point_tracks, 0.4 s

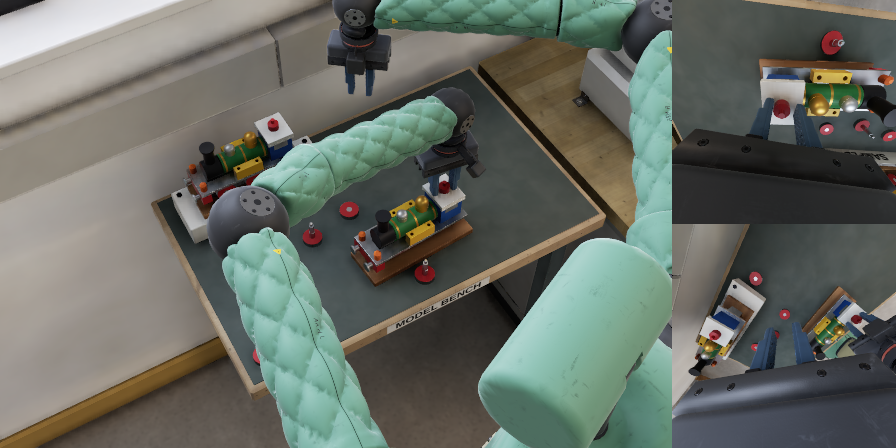R 47 -261 1733, 4 58 81, 98 13 -15, 23. L 210 -75 1778, 4 59 81, -93 31 -18, 29. Base. Camera 1552, -4 -59 -81
0: (358.1, 39.3, 1.636)
1: (348.2, 85.1, 1.737)
2: (370.6, 87.6, 1.730)
10: (446.2, 144.2, 1.682)
11: (430.9, 188.5, 1.774)
12: (453.9, 180.9, 1.783)
base: (0.000, 0.000, 0.000)

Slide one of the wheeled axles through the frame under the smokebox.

0: (358.1, 38.0, 1.635)
1: (348.1, 83.9, 1.735)
2: (370.5, 86.4, 1.729)
10: (446.0, 143.2, 1.682)
11: (439.3, 193.2, 1.765)
12: (445.8, 174.4, 1.792)
